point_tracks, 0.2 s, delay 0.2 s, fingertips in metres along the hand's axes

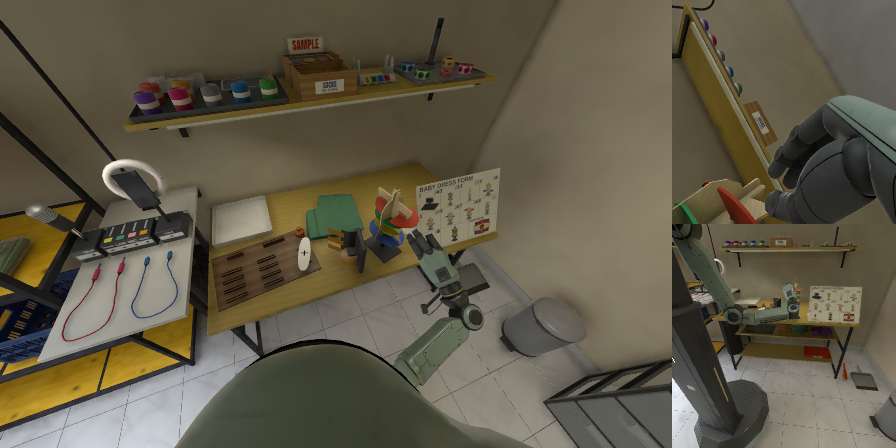R 260 51 740, -18 -66 73, -47 -60 -65, 13, tips 19 41 149, 30 72 150, 8 73 150, -14 49 79. Base. Head -11 48. Camera 1663, 0 -67 -74
0: (431.8, 267.5, 0.652)
1: (415.0, 241.1, 0.750)
2: (412.6, 235.5, 0.729)
3 thumb: (0.019, 0.041, 0.149)
4 index: (0.030, 0.072, 0.150)
5 middle: (0.008, 0.073, 0.150)
6 ring: (-0.014, 0.049, 0.079)
base: (0.000, 0.000, 0.000)
head: (-0.191, 0.835)

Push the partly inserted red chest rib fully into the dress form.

0: (418.1, 263.1, 0.636)
1: (409.8, 239.6, 0.741)
2: (404.9, 233.6, 0.727)
3 thumb: (0.019, 0.041, 0.148)
5 middle: (0.008, 0.072, 0.150)
